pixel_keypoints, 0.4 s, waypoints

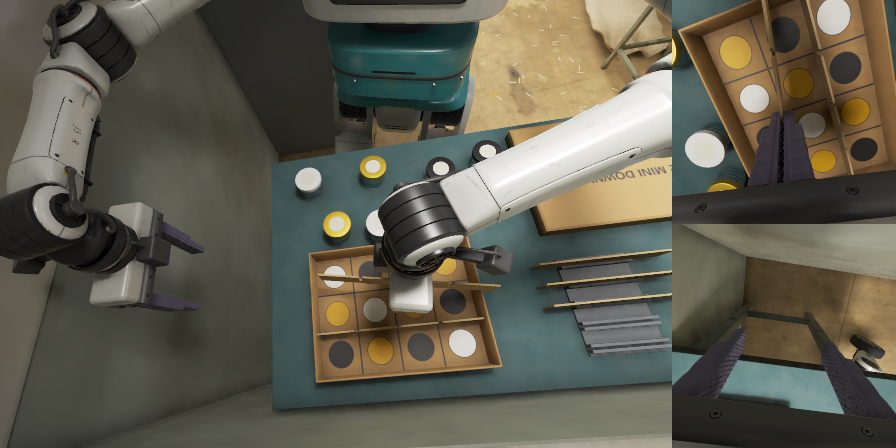R -250 92 532, 14 36 92, -8 -92 38, 90. L 114 96 514, 15 37 92, -9 93 -36, 2. Base. Camera 1425, -14 -37 -92

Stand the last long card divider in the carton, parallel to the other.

R306550500 L557552513554587512556572508 B500500500
